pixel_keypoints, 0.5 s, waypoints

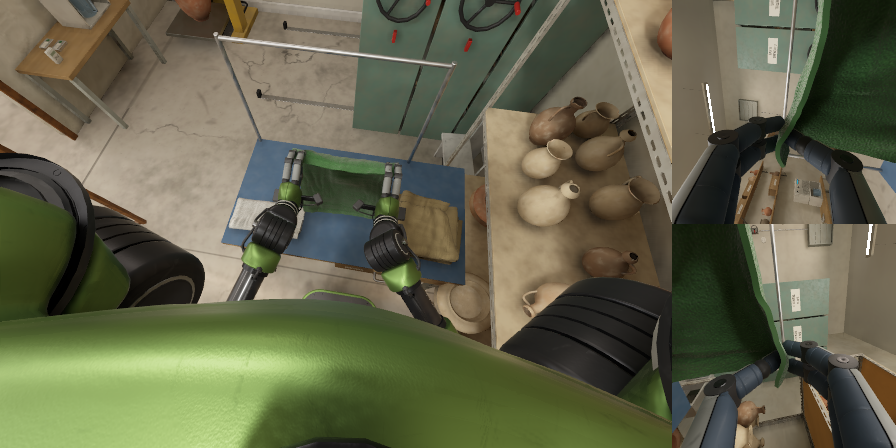R 144 -143 649, 16 -96 21, -2 -22 -98, 0, tips 0 -8 142, 12 6 144, -12 8 145. L -97 -179 662, 16 -96 22, 2 23 97, 0, tips 0 6 141, 12 -8 144, -12 -7 144. Base. Camera 1800, 0 -36 -93

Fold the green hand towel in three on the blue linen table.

Rt500517491i500487494m500485493 L453461500t500485492i500514493m500513494 B500500500
